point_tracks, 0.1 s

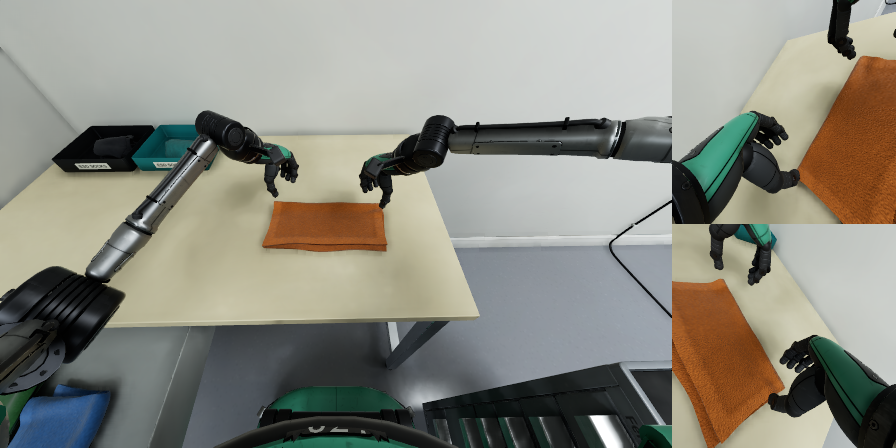R 94 -70 593, 1 64 77, -49 -67 56, 49, tips 15 15 124, 21 79 126, 4 79 126, -12 79 121, -27 82 109. L -134 -100 618, -2 63 77, -50 66 -55, 49, tips 15 -15 124, 21 -79 125, 4 -78 125, -12 -79 122, -28 -81 109. Base. Head 0 44. Camera 1296, 0 -63 -78
0: (380.2, 151.7, 0.501)
1: (382.1, 203.1, 0.573)
2: (365.7, 186.1, 0.613)
3: (0.015, 0.015, 0.124)
4: (0.021, 0.079, 0.126)
5: (0.004, 0.079, 0.126)
6: (-0.012, 0.079, 0.121)
7: (-0.027, 0.082, 0.109)
10: (273.9, 141.9, 0.525)
11: (273.6, 191.9, 0.599)
12: (290.4, 176.4, 0.637)
13: (0.015, -0.015, 0.124)
14: (0.021, -0.079, 0.125)
15: (0.004, -0.078, 0.125)
16: (-0.012, -0.079, 0.122)
17: (-0.028, -0.081, 0.109)
base: (0.000, 0.000, 0.000)
head: (0.002, 0.768)

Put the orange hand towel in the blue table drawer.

0: (377.3, 155.8, 0.488)
1: (381.5, 206.6, 0.563)
2: (361.0, 191.0, 0.598)
5: (0.004, 0.079, 0.125)
6: (-0.012, 0.078, 0.121)
7: (-0.027, 0.081, 0.109)
10: (275.8, 141.5, 0.522)
11: (274.1, 190.8, 0.598)
12: (294.4, 176.8, 0.632)
14: (0.021, -0.078, 0.125)
head: (0.000, 0.768)
